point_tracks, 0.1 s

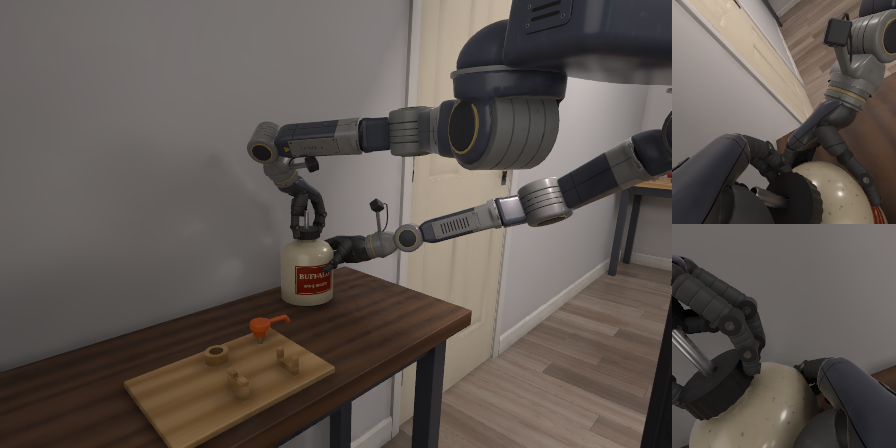R -51 92 1022, -84 47 -27, -41 -21 89, 96, tips 16 -20 119, 22 113 121, 4 112 123, -12 110 120, -28 103 103. L -69 15 994, -2 97 23, -60 17 -78, 55, tips 14 -11 125, 24 -81 125, 6 -80 125, -10 -43 56, -22 -42 51. Base. Camera 415, 1 -97 -23
0: (354.5, 237.0, 1.054)
1: (323.2, 267.7, 0.970)
2: (306.0, 253.9, 1.073)
3: (0.016, -0.020, 0.119)
4: (0.022, 0.113, 0.121)
5: (0.004, 0.112, 0.123)
6: (-0.012, 0.110, 0.120)
7: (-0.028, 0.103, 0.103)
10: (306.3, 179.0, 0.966)
11: (295.7, 232.2, 0.964)
12: (316.1, 226.3, 1.023)
13: (0.014, -0.011, 0.125)
14: (0.024, -0.081, 0.125)
15: (0.006, -0.080, 0.125)
16: (-0.010, -0.043, 0.056)
17: (-0.022, -0.042, 0.051)
base: (0.000, 0.000, 0.000)

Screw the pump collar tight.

0: (354.4, 237.0, 1.054)
1: (323.1, 267.8, 0.970)
2: (305.9, 254.0, 1.073)
3: (0.015, -0.016, 0.120)
4: (0.022, 0.107, 0.123)
5: (0.005, 0.110, 0.124)
10: (305.5, 179.5, 0.965)
11: (294.8, 231.2, 0.978)
12: (317.3, 228.2, 1.007)
13: (0.014, -0.020, 0.124)
14: (0.023, -0.075, 0.125)
15: (0.006, -0.075, 0.124)
17: (-0.021, -0.041, 0.052)
